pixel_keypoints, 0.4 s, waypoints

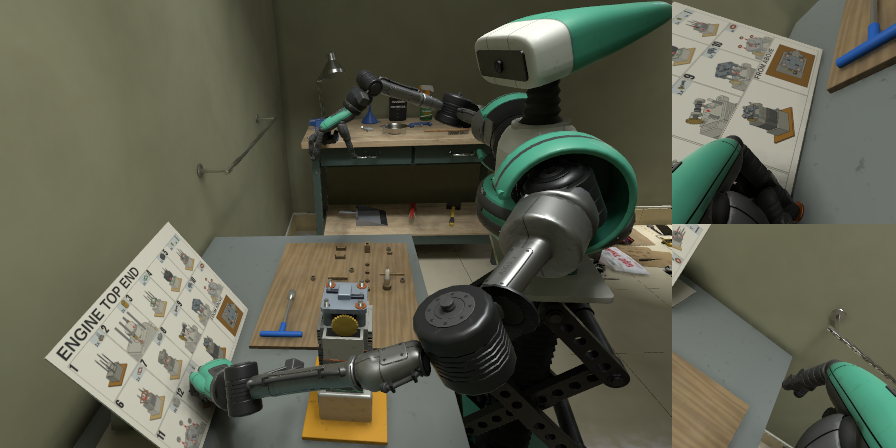R -8 -200 1136, 3 90 43, -100 1 6, 96, tips 15 -13 123, 23 104 125, 6 106 125, -10 40 66, -22 39 59. L -223 343 752, -23 82 52, 52 55 -65, 0, tips 22 -44 80, 17 -48 124, 6 -44 74, -10 -40 66, -22 -39 60. Base. Camera 646, -4 -90 -44

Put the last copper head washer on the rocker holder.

R495334500t500500500i500501500r500500500l501500499 L392706499388772499385758499t500500500i500500500m500500501r500500500l500500500 B500500500
